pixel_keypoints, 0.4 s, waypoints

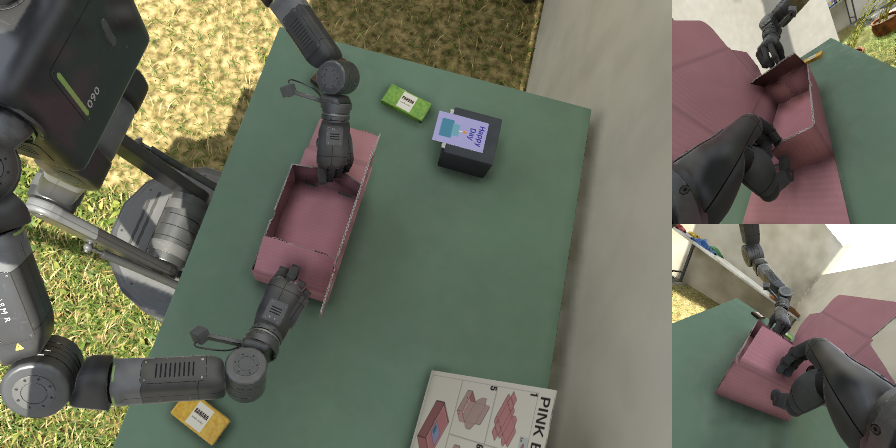R -99 120 1071, 11 -13 99, 38 -91 -16, 26, tips 15 25 124, 23 64 125, 6 68 125, -10 41 66, -21 39 60. L -29 -101 1215, -11 58 81, -3 -81 58, 0, tips 18 -37 105, 19 -51 108, 6 -45 63, -10 -43 56, -22 -42 51. Base. Camera 1153, 3 -33 -94

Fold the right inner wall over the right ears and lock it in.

R442596524449596521459561523t500500500i501505501m501501500l499500500 L491376504485427504485438504t502491497i503512490m500500500r500500500l501501501
